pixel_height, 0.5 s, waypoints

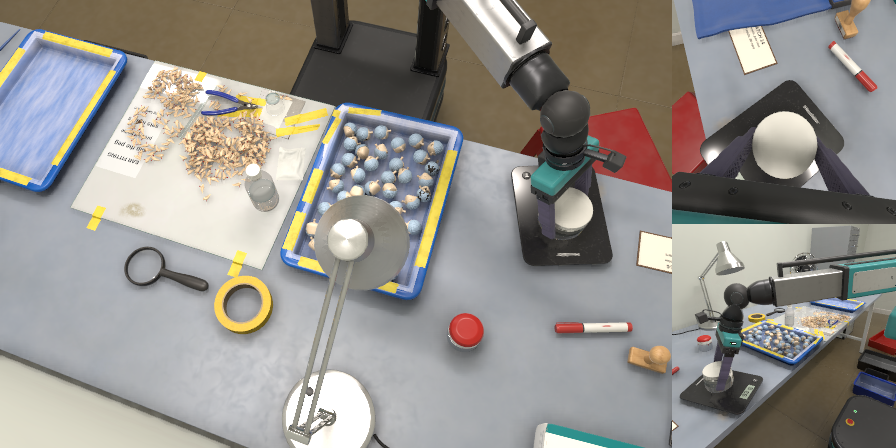R 364 1028 449, 23 94 -24, -72 1 -69, 89. Camera 1078, -7 92 40, 100 8 0

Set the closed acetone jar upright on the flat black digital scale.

R564214049500500500539
